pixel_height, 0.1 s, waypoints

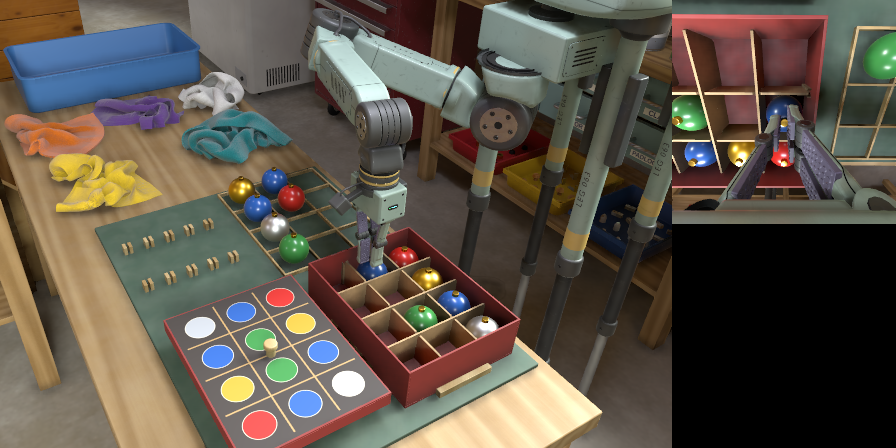R 79 665 857, 0 100 0, -53 0 85, 8. Base. Camera 751, 1 58 82, 100 -2 0

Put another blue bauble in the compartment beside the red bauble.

R372253085500500500508 B500500501
